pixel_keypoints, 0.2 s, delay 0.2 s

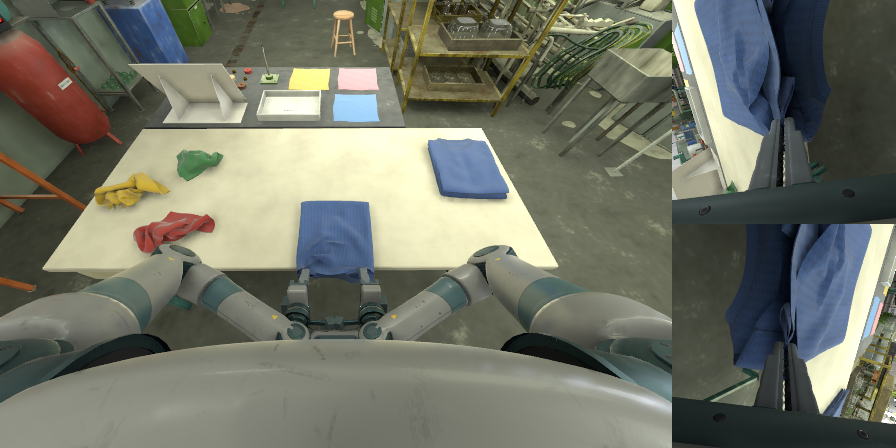R 89 161 730, 0 -39 92, 0 -92 -39, 3. L -99 163 729, -1 -38 92, 0 92 38, 3. Base. Head 0 58. Camera 1559, 0 -53 -85

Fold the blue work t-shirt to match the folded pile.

R531611502526575499526570504 L464612502469576499469570504 B500500500
